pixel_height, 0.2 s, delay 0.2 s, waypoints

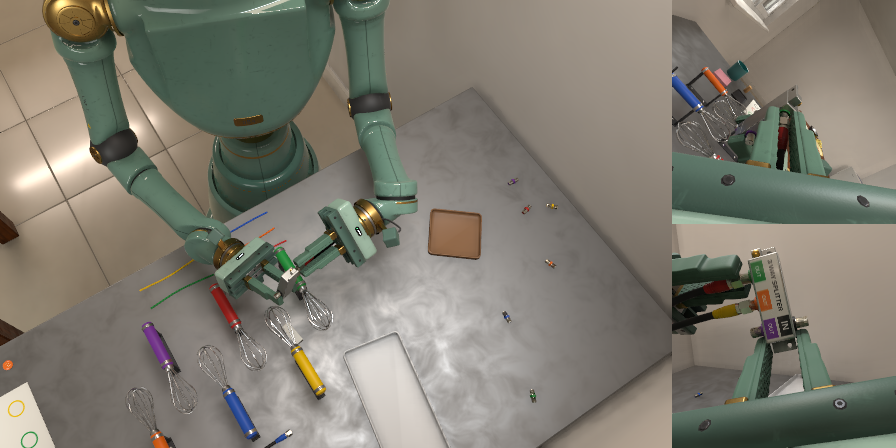R -97 1106 354, 75 -31 -59, -65 -18 -74, 25. L -57 1042 381, -77 -2 -63, -46 -66 59, 12. Base. Camera 1337, 0 92 40, 100 0 0

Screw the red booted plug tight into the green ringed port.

R282291231501500500475 L301261297429481423496
